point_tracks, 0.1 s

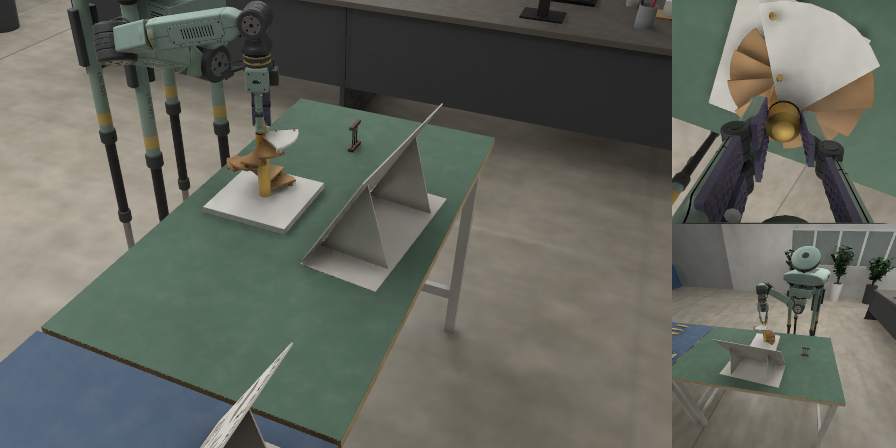R -180 -245 1571, -2 81 58, 0 58 -81, 26. Base. Camera 947, 1 -81 -58
0: (257.2, 73.7, 1.501)
1: (260.8, 116.5, 1.590)
2: (259.0, 125.4, 1.552)
base: (0.000, 0.000, 0.000)

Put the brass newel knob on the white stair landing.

0: (257.2, 73.7, 1.501)
1: (261.0, 115.6, 1.594)
2: (258.9, 126.4, 1.548)
